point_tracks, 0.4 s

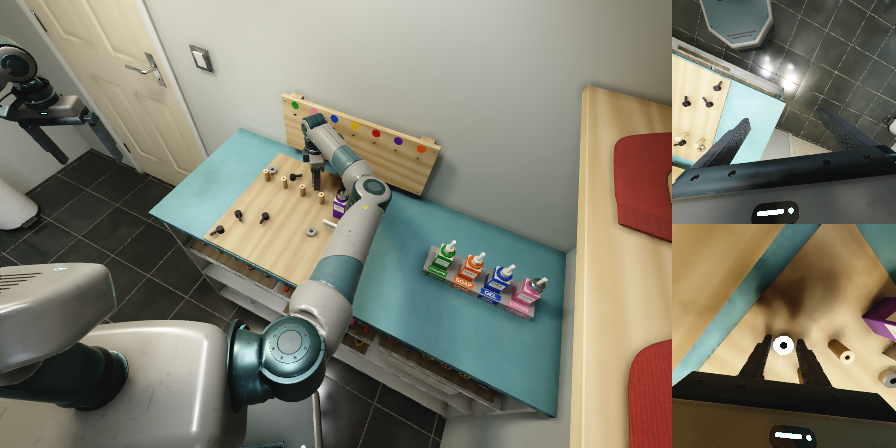R -77 -163 1163, -4 57 82, 16 82 -56, 47. L -659 -179 803, -4 57 82, -99 7 -9, 128. Base. Camera 894, 4 -56 -82
0: (314.6, 158.0, 1.064)
1: (314.1, 174.9, 1.181)
2: (316.1, 187.5, 1.144)
10: (57.0, 118.0, 0.705)
11: (59.7, 157.5, 0.797)
12: (118.7, 154.9, 0.810)
base: (0.000, 0.000, 0.000)

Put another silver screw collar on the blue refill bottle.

0: (314.8, 155.4, 1.053)
1: (314.6, 174.2, 1.165)
2: (316.1, 183.4, 1.139)
10: (57.1, 118.0, 0.705)
11: (59.8, 157.5, 0.797)
12: (118.8, 154.9, 0.811)
